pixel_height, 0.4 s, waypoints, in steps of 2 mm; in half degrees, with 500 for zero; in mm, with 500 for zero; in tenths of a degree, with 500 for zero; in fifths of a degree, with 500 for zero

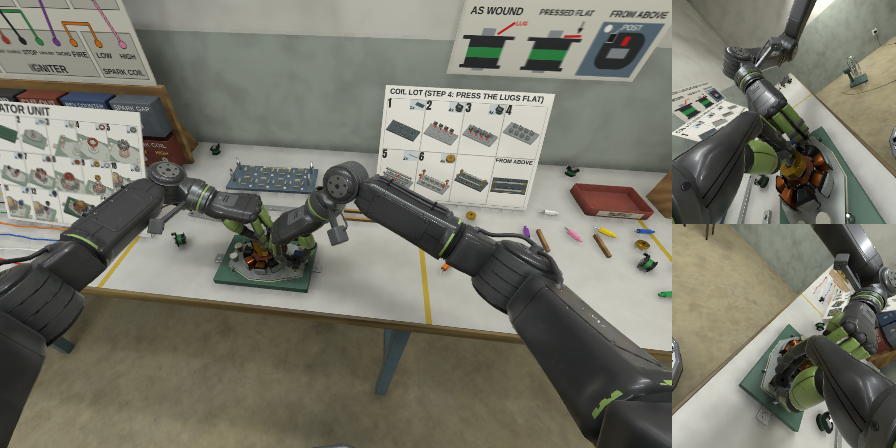R -89 514 391, -1 100 0, -100 -1 -5, 17, tips 12 29 124, 23 59 124, 5 62 125, -10 43 56, -22 42 51. L -155 493 425, 42 90 -5, -90 43 11, 0, tips 15 -48 123, 24 -50 126, 5 -48 124, -10 -42 58, -22 -40 53. Base. Head -6 46. Camera 1376, 0 72 70, 100 0 0

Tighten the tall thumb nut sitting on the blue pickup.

R294258431500500500513t501493500i500509500m501507500r500499502l500499502 L264242440500500500500t501497499i499505498m500501499r500500500l501500500 B500500500 E500500
